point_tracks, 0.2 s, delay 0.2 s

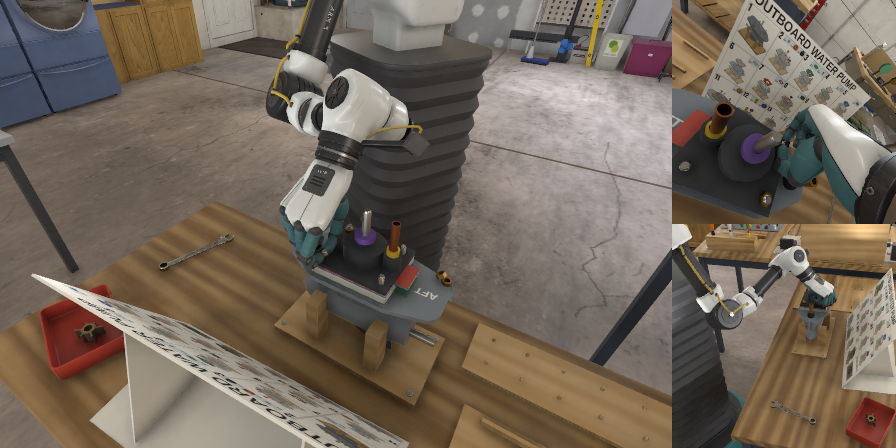R -20 50 546, -1 79 61, -55 50 -67, 1, tips 18 36 105, 18 59 108, 6 43 69, -10 40 62, -21 40 56. Base. Camera 562, 1 -79 -61
0: (320.2, 187.0, 0.473)
1: (325.6, 252.8, 0.553)
2: (317.5, 260.8, 0.539)
3: (0.018, 0.036, 0.105)
4: (0.018, 0.059, 0.108)
5: (0.006, 0.043, 0.069)
6: (-0.010, 0.040, 0.062)
7: (-0.021, 0.040, 0.056)
base: (0.000, 0.000, 0.000)

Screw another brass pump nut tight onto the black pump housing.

0: (319.7, 188.9, 0.471)
1: (322.9, 252.8, 0.554)
2: (318.8, 264.4, 0.535)
3: (0.019, 0.031, 0.106)
4: (0.018, 0.062, 0.107)
5: (0.006, 0.043, 0.072)
6: (-0.010, 0.040, 0.064)
7: (-0.022, 0.040, 0.057)
